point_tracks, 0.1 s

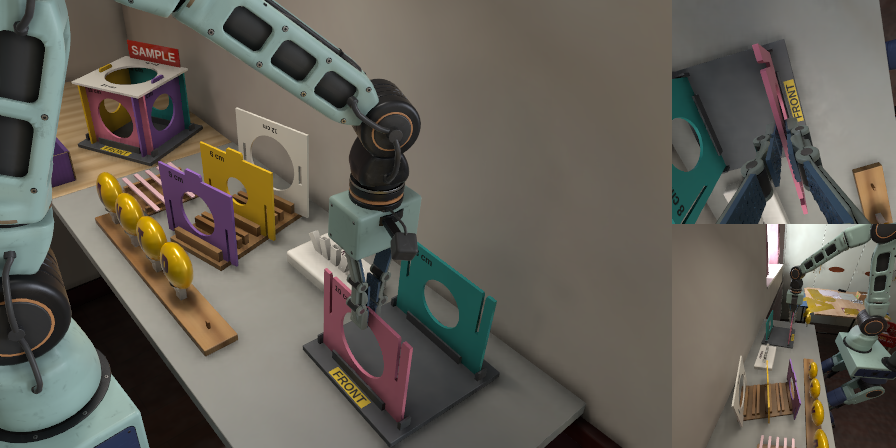R 40 115 811, -3 82 58, -82 31 -49, 8. Base. Camera 718, 2 -82 -58
0: (371.3, 237.1, 0.742)
1: (373.3, 305.4, 0.818)
2: (356.7, 313.4, 0.804)
base: (0.000, 0.000, 0.000)

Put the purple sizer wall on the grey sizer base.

0: (371.4, 234.0, 0.739)
1: (373.8, 302.7, 0.815)
2: (356.5, 311.0, 0.801)
